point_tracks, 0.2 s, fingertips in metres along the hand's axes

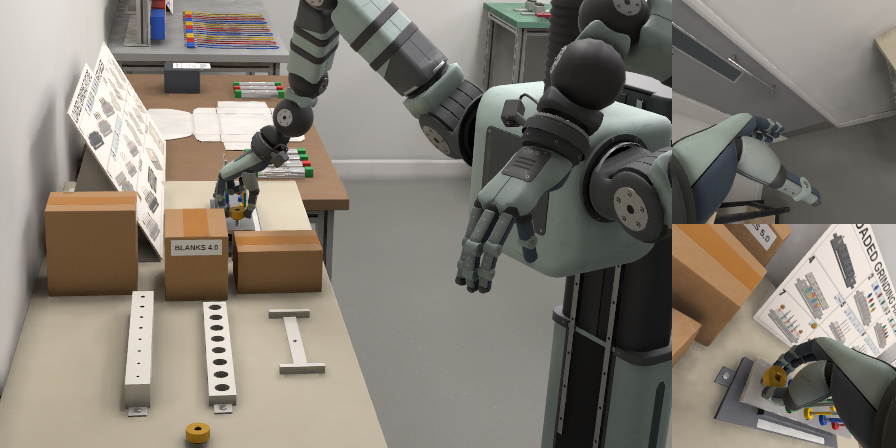R -177 -23 1993, -3 94 33, -98 -9 17, 23, tips 13 19 105, 20 56 106, 5 54 105, -8 36 47. L 158 39 1082, -4 94 33, 72 -21 66, 81, tips 13 10 103, 18 -89 104, 3 -89 105, -11 -90 102. Base. Camera 718, 4 -94 -33
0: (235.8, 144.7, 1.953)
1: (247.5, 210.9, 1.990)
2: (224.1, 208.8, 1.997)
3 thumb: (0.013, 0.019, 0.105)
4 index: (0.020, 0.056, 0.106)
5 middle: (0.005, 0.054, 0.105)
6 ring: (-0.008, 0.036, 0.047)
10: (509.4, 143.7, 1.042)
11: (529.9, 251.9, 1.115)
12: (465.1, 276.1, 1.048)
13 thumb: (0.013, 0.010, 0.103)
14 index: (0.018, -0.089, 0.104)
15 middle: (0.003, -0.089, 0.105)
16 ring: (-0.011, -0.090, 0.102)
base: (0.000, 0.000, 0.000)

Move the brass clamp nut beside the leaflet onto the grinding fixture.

0: (235.8, 148.3, 1.955)
1: (243.3, 214.0, 1.993)
2: (228.2, 212.7, 1.997)
3 thumb: (0.015, 0.031, 0.102)
4 index: (0.019, 0.049, 0.104)
5 middle: (0.005, 0.048, 0.102)
10: (509.5, 143.7, 1.042)
11: (530.0, 251.9, 1.115)
12: (465.1, 276.1, 1.049)
